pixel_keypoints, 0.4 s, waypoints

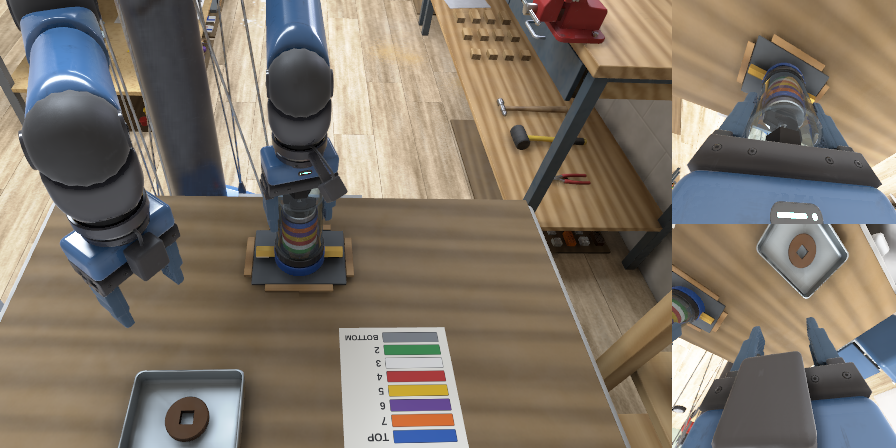R -217 78 549, -5 65 76, -58 59 -55, 62. L -54 -14 710, -6 65 76, -94 21 -26, 72. Base. Camera 653, 6 -65 -76

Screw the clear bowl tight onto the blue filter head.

R281498500 L462393500429493500495476499 B500500500
